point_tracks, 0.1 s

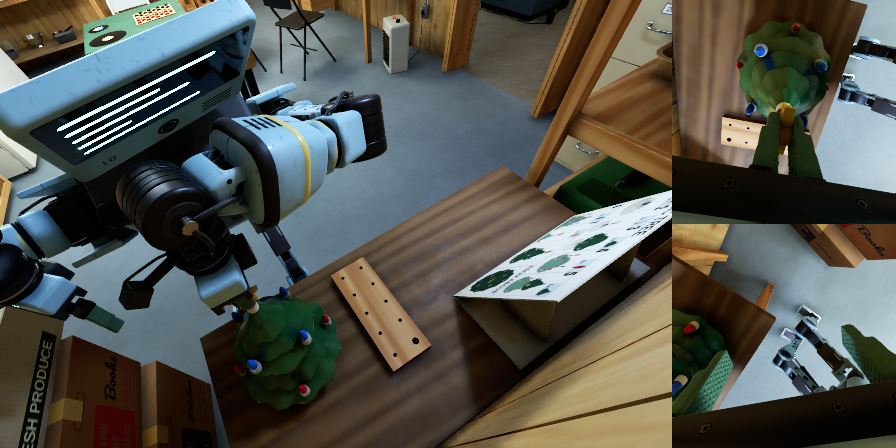R -423 158 520, 12 61 79, -96 -12 24, 110. L -138 109 463, 12 61 78, -48 -65 59, 10. Base. Camera 727, -13 -61 -78
0: (19.5, 284.5, 0.426)
1: (115.7, 323.9, 0.505)
2: (56.5, 309.3, 0.536)
10: (207.5, 252.6, 0.369)
11: (240.2, 287.9, 0.471)
12: (246.2, 303.6, 0.454)
base: (0.000, 0.000, 0.000)

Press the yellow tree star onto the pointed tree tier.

0: (19.3, 285.2, 0.425)
1: (115.6, 324.5, 0.504)
2: (56.4, 309.8, 0.535)
10: (207.8, 254.6, 0.370)
11: (240.9, 291.6, 0.470)
12: (245.0, 302.3, 0.458)
